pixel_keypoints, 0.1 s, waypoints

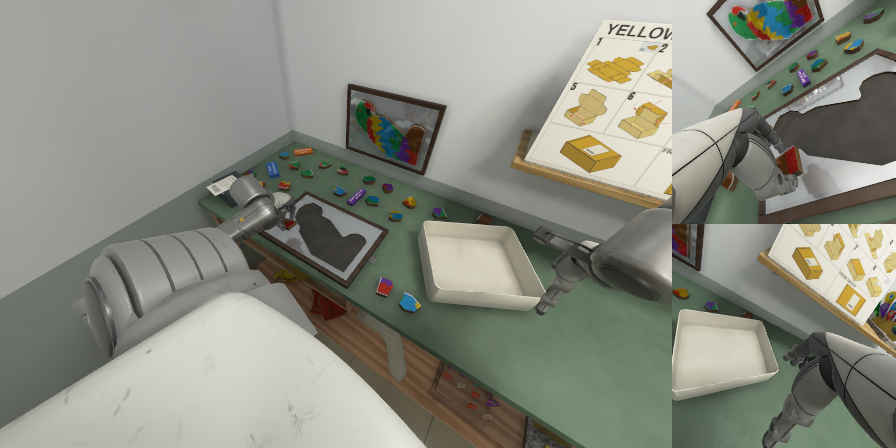R 406 115 458, 0 68 73, 77 -47 44, 104, tips 9 -10 133, 25 112 135, 7 113 135, -11 113 131. L -167 -6 834, -1 68 74, -40 67 -62, 20, tips 14 -26 134, 16 -75 135, 7 -48 70, -11 -46 62. Base. Head 50 47. Camera 688, 0 -68 -73

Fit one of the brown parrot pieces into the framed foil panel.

R763531499700620500724563499 L459463485460506493466500479t500493499i501507499m500500499r500501501 B500500500 E498501
